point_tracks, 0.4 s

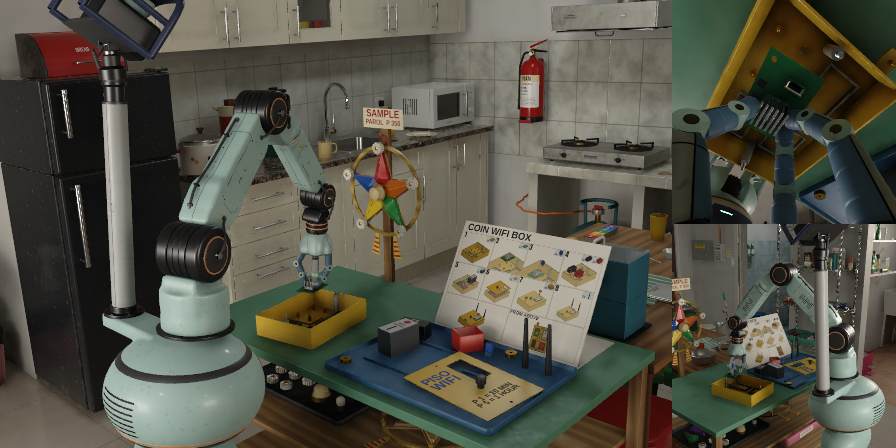R -58 162 2058, -4 95 30, 86 19 -48, 15, tips 0 -33 146, 5 4 146, -5 4 146. Base. Camera 804, -5 -96 -26
0: (315.4, 240.5, 2.021)
1: (309.0, 279.9, 2.066)
2: (319.5, 282.7, 2.049)
3: (0.000, -0.033, 0.146)
4: (0.005, 0.004, 0.146)
5: (-0.005, 0.004, 0.146)
base: (0.000, 0.000, 0.000)

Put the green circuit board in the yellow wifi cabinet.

0: (312.4, 246.3, 2.047)
1: (306.4, 284.5, 2.095)
2: (316.6, 287.9, 2.075)
3: (0.000, -0.015, 0.140)
4: (-0.014, -0.008, 0.131)
5: (0.015, -0.008, 0.131)
base: (0.000, 0.000, -0.001)
